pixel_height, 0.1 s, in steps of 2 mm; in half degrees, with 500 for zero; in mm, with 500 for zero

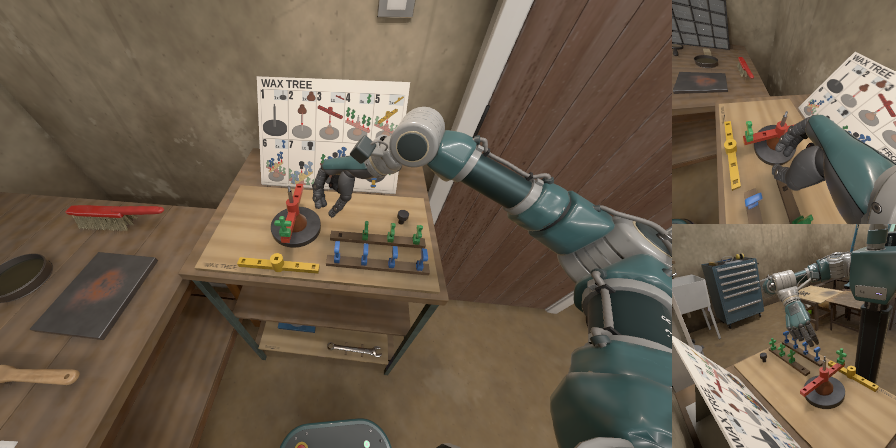R -19 366 371, -31 92 -22, -68 -5 73, 18, tips 15 30 125, 23 63 126, 6 64 125, -10 41 66, -22 39 59. Camera 1375, 0 75 66, 100 0 0

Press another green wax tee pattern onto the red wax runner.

R335206501500479500499t500500500m500500501r500501500l500500500
